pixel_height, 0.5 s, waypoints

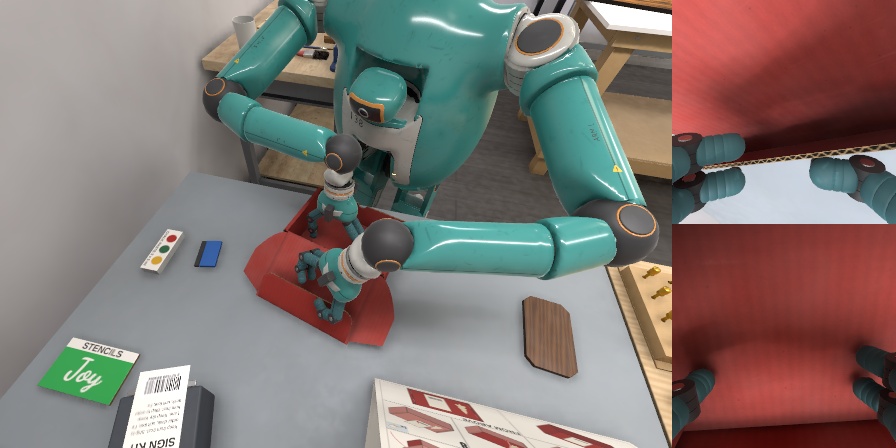R 9 587 424, -5 99 -13, 88 -2 -47, 92, tips 0 -55 145, 12 55 146, -12 54 147. L -35 548 271, -49 87 11, 41 34 -85, 37, tips 0 23 127, 12 -30 131, -12 -30 131. Base. Camera 607, 2 78 63, 100 -2 0

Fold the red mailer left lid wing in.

R333244006500501500498t500505501i500504501m500500500 L313291054499505498508t500508503i500500500m500500500 B500500500
